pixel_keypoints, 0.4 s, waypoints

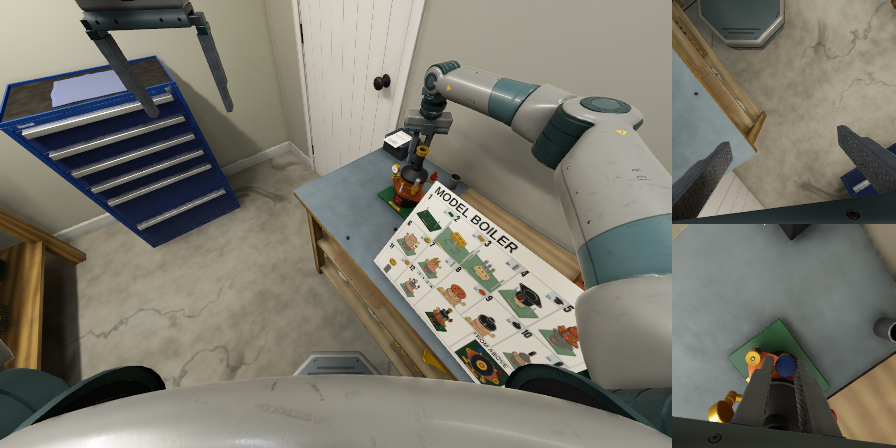R 277 -226 792, 0 59 81, 99 13 -10, 26. L -278 -225 428, 0 59 80, -99 13 -10, 128. Base. Camera 654, 0 -59 -81

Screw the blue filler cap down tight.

R589353508573399506583402508 L313200499314328499394319500 B500500500
